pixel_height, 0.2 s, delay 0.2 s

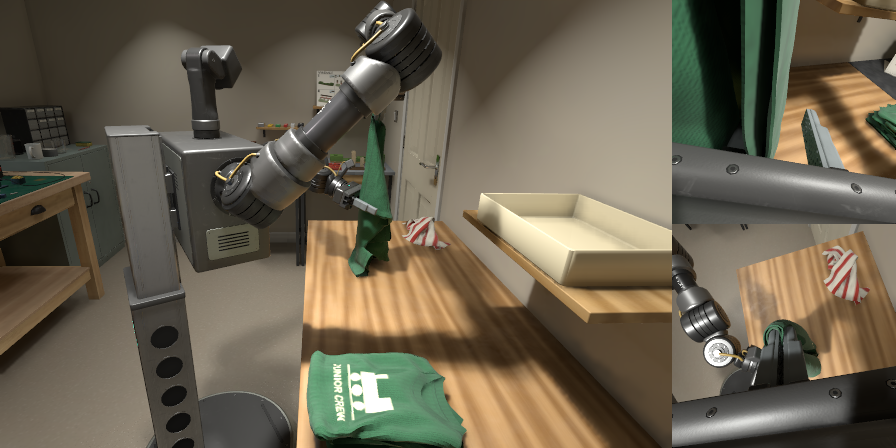R 126 65 1103, -1 77 64, 100 0 1, 3. L 127 329 1049, 83 31 -46, -48 0 -88, 40. Base. Camera 566, 1 34 94, 100 -2 0

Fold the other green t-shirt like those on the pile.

R378114501500500500497 L374206238500500500500
